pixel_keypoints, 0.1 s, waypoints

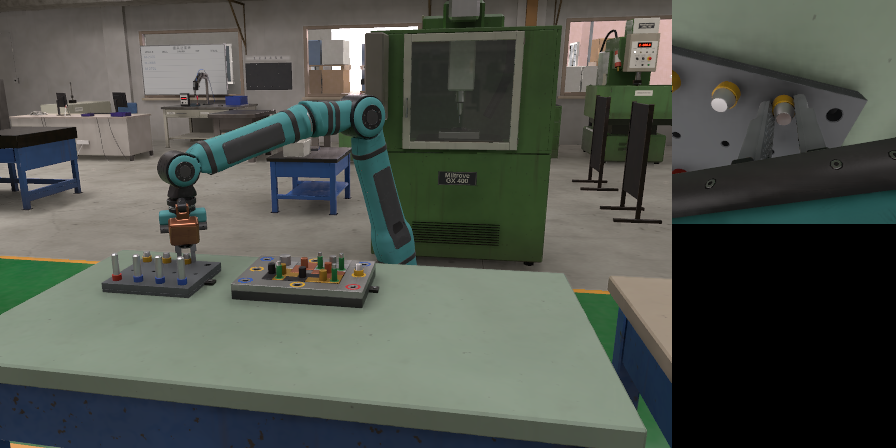R -374 84 1430, 2 97 26, 96 -9 26, 21. Camera 1331, -1 -97 -26

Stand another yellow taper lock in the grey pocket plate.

R351459494347531494361528493
